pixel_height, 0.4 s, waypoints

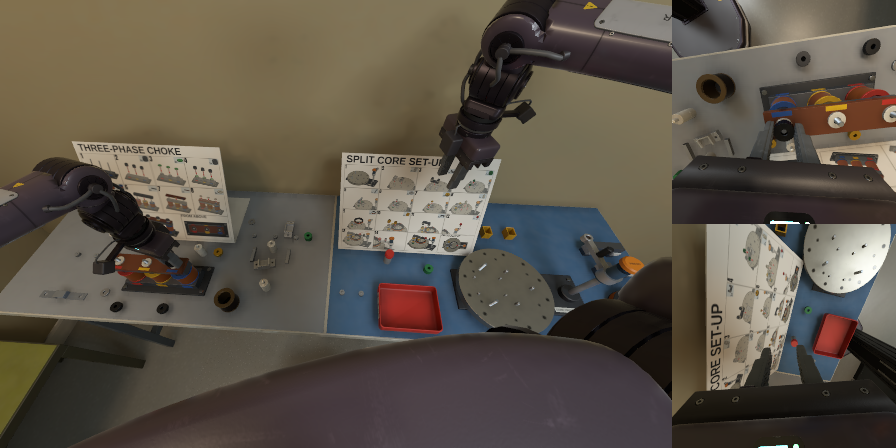R 249 393 401, 0 100 0, 24 0 -97, 33. L -421 577 285, 0 100 0, -96 0 28, 27. Base. Camera 706, 0 82 57, 100 0 0

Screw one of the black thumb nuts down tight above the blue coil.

R447176313499500501500 L170260130500598500485 B500500500
